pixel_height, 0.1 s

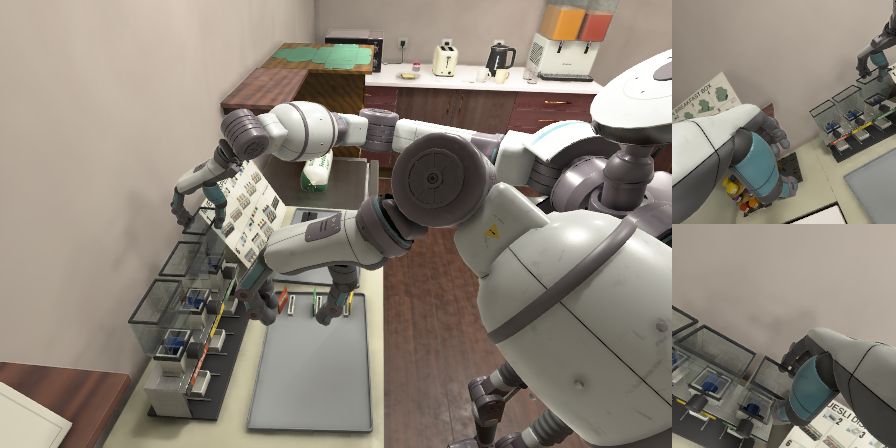R -319 545 749, -5 100 -3, -100 -4 7, 50, tips 21 24 153, 33 94 154, 9 94 154. L -46 375 326, -16 99 0, 99 16 -3, 50, tips 21 -23 153, 34 -93 154, 9 -93 154. Base. Camera 867, 0 59 81, 100 -1 0

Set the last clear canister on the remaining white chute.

R201224312503499496486t502522496i499488498m500489498 L296308491t500500500 B500500500
